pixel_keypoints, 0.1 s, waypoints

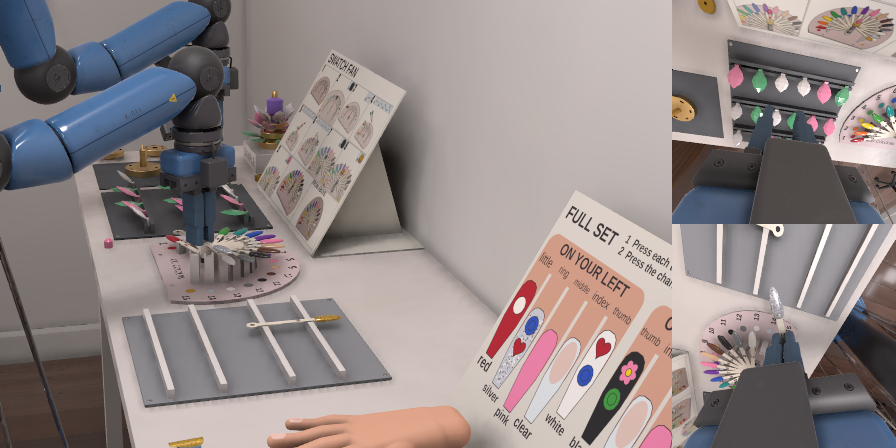R -189 14 1555, -1 96 30, -73 20 -66, 7. L -221 -165 2008, -1 95 30, 27 29 -92, 31. Base. Camera 594, 1 -95 -31

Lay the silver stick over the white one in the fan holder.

R368373547377493543363494551 L375263500 B500500500
